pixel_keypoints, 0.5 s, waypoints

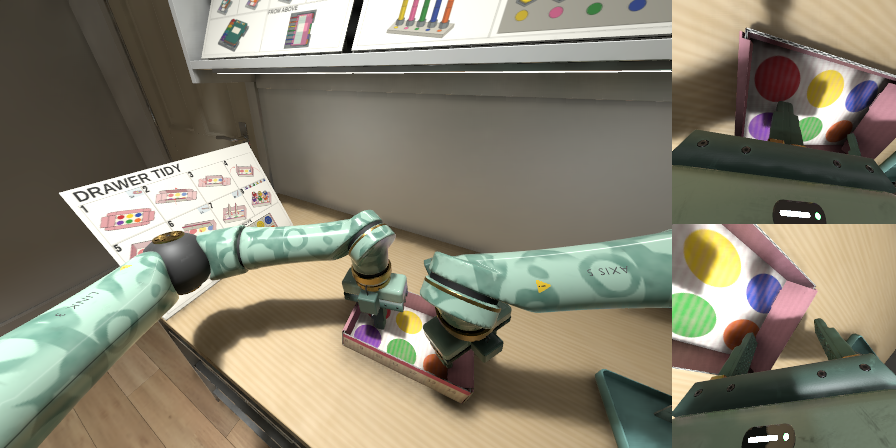R 227 207 385, 40 66 64, 83 -55 4, 81. L 91 201 463, 20 86 48, 89 5 -46, 0. Base. Camera 1238, 0 -83 -55

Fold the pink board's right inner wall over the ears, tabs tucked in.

R631655448610711475639641518 L536582506549648502536644508 B500500500
